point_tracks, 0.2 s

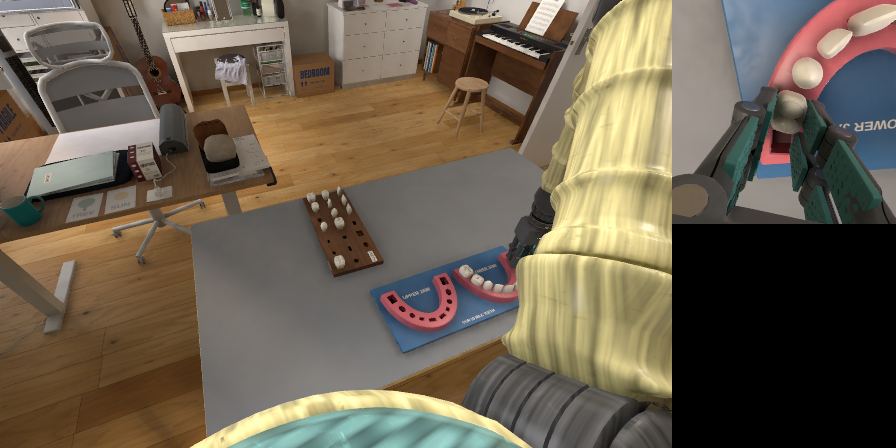R 548 102 946, 2 72 70, -100 -1 4, 23. Base. Head -30 45. Camera 811, 0 -71 -71
0: (534.9, 228.9, 0.862)
1: (525.3, 257.2, 0.945)
2: (510.6, 256.9, 0.947)
base: (0.000, 0.000, 0.000)
head: (-0.523, 0.784)

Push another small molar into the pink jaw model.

0: (533.2, 231.0, 0.868)
1: (519.9, 258.8, 0.952)
2: (513.1, 258.7, 0.952)
head: (-0.525, 0.784)
